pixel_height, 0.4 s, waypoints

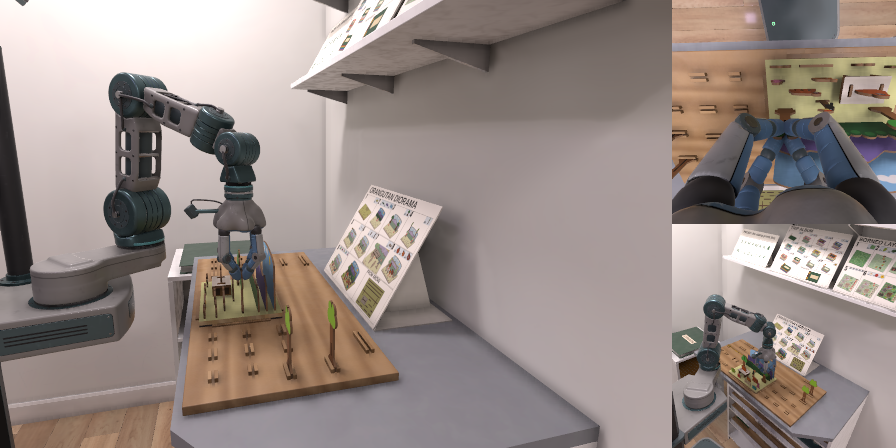R -205 289 874, -1 100 -1, 50 2 87, 5, tips 0 -11 157, 11 0 156, 0 13 156, -14 0 156. Base. Camera 410, 0 20 98, 100 -1 0

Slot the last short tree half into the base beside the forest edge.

R240273114500500500495t500514492i479500487m500479487r521500487 B500500500
